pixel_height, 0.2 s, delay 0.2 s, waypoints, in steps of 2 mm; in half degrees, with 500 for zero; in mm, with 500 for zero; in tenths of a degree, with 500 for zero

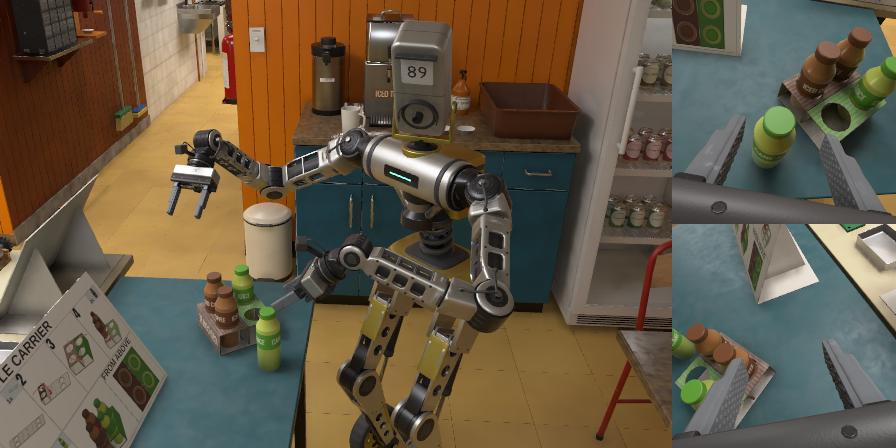R -375 672 1454, -20 64 -74, -96 0 26, 65. L -106 750 1185, -74 65 20, 26 0 96, 65. Base. Camera 1744, 0 44 90, 100 -1 0

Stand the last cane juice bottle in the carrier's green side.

R183211536500501500500 L275303485 B500500500
